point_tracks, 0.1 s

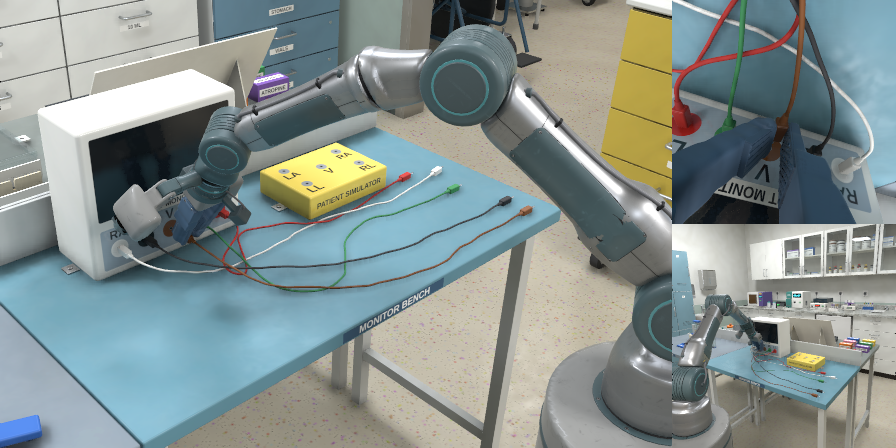R -257 15 1426, -40 56 73, -68 35 -64, 10. Base. Camera 805, 3 -86 -50
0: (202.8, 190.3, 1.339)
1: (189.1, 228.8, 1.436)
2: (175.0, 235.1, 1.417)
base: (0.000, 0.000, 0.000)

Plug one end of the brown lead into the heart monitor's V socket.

0: (202.0, 191.5, 1.340)
1: (186.2, 230.5, 1.435)
2: (176.7, 234.8, 1.422)
